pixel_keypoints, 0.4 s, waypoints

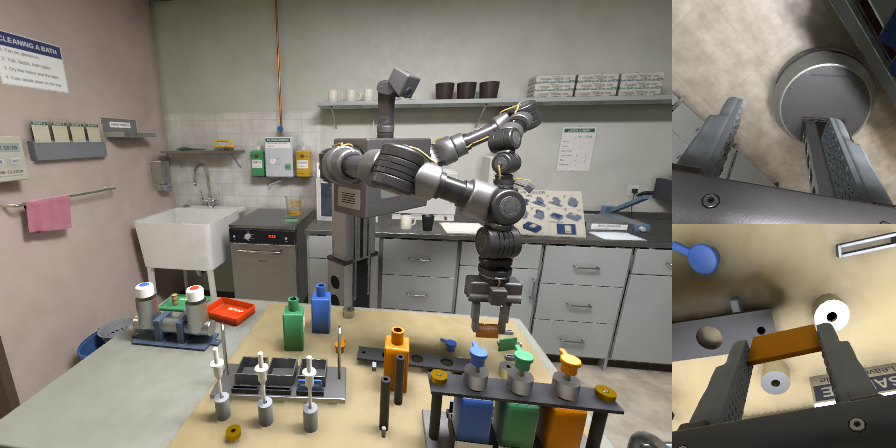R 358 241 775, 1 97 24, 99 2 -12, 49. L 590 -8 1192, 0 97 25, -87 12 -48, 60. Base. Camera 553, 0 -97 -25

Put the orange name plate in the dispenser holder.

R608550407590626410618629412 L665446500 B500500500
